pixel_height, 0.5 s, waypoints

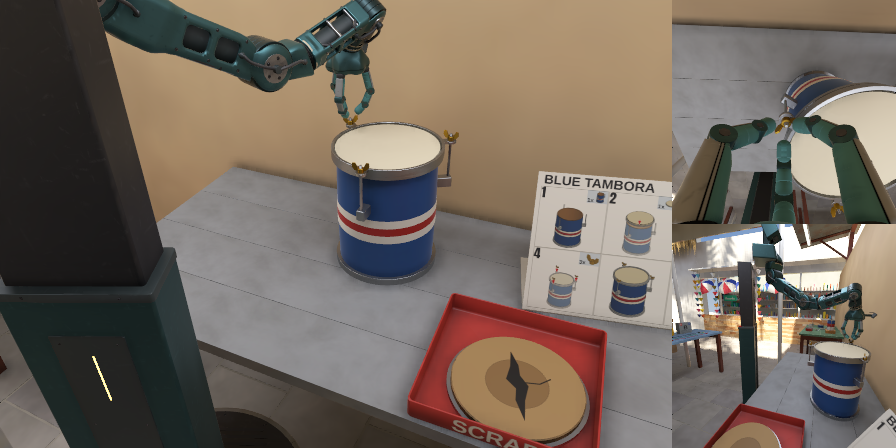R 11 487 1229, 0 100 0, 58 0 -82, 24, tips 0 -20 152, 18 10 152, -18 10 152. Base. Camera 831, -2 55 83, 100 4 0

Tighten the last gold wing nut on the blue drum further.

R347114328500462500488t500507498i491495497m507496497 B500500500
